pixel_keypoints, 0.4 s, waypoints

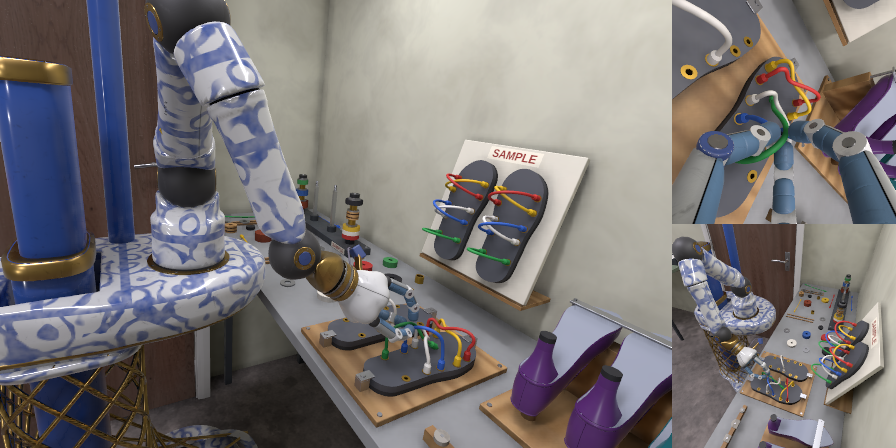R 122 170 647, 72 51 48, 61 -13 -78, 9, tips 0 -12 147, 12 6 147, -11 6 147. Base. Camera 451, 9 -95 -29

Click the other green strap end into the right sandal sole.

R520600502564644495573645506t500508500i492496500m508496500 B500500500
